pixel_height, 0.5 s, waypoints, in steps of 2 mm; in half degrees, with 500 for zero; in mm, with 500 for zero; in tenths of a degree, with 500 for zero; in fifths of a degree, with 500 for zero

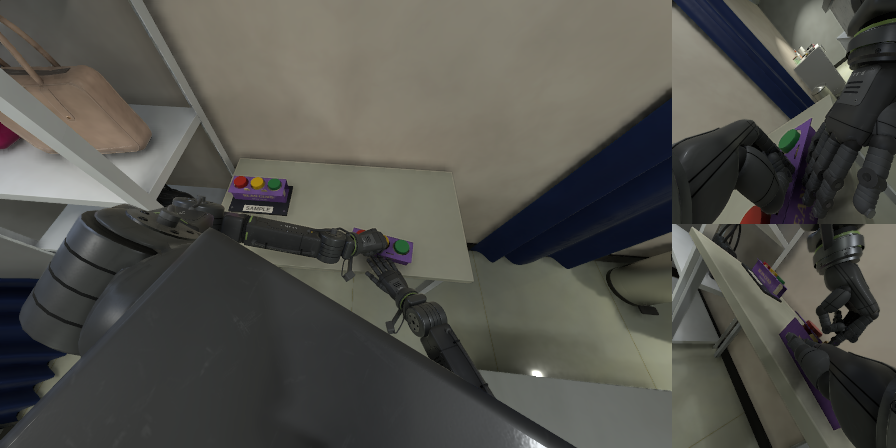R 141 724 190, -10 97 22, -41 -25 88, 25, tips 46 87 62, 22 121 81, 3 129 86, -15 122 82, -33 103 71. L 131 652 271, 32 94 12, -88 35 -32, 0, tips 18 -37 68, 15 -40 104, 5 -36 62, -9 -34 56, -19 -33 50. Base. Head 30 61. Camera 1489, 0 87 49, 100 0 0

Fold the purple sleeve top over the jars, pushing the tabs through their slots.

R380283380500500500501t500499500i500500500m500500500r499501498l500500501 L378251414t501499500i499497500m500500500r500500500l500500500 B500500500
